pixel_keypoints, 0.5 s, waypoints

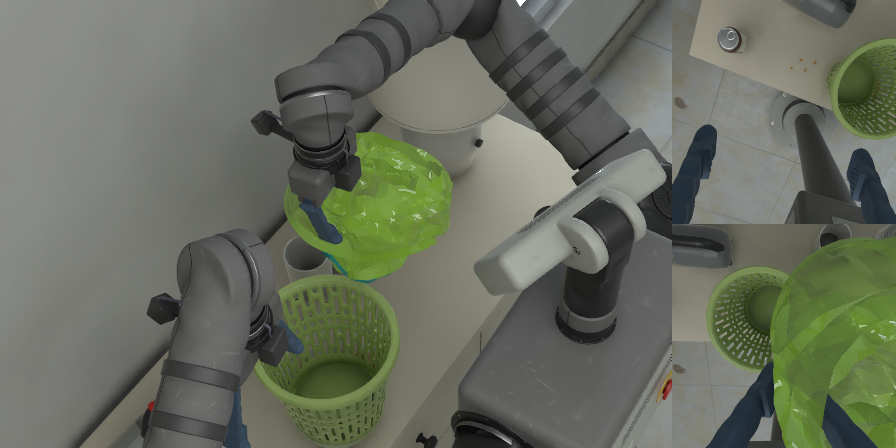R -4 7 1440, 9 61 79, 46 -73 51, 1. L -86 197 1270, 10 59 80, 42 -76 50, 124. Camera 2400, -9 -59 -80

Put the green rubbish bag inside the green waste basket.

R451488478458577482465562480 L410672500454674500398826500
